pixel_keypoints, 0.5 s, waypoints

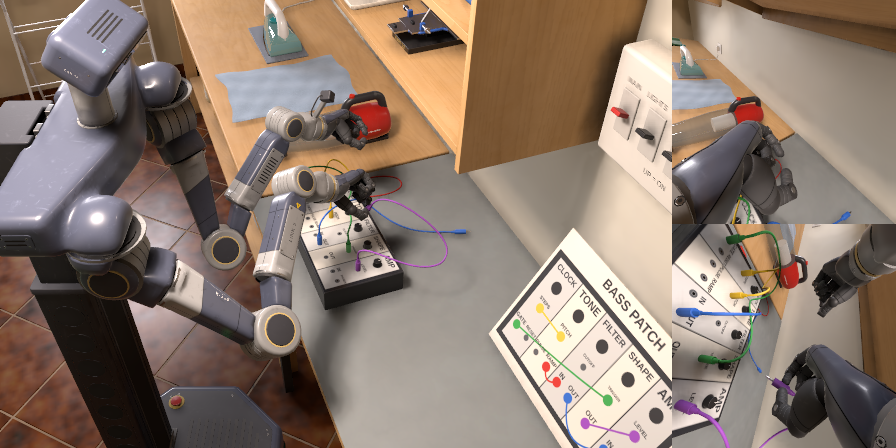R 78 -30 1548, 74 57 36, 16 -67 73, 0, tips 20 36 106, 19 55 108, 7 45 63, -10 43 56, -22 42 51. L 75 -201 1680, 80 49 34, -10 67 -73, 9, tips 18 -30 106, 18 -64 107, 6 -43 74, -10 -40 66, -21 -39 59. Base. Camera 2053, -3 -74 -67

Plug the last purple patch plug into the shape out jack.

R459470501509484510506476510t503522484i505480484m500500499r500500500l500500499 L490332500530378501531369498t500500500i500500500m500499499r500500499l500500500 B500500500
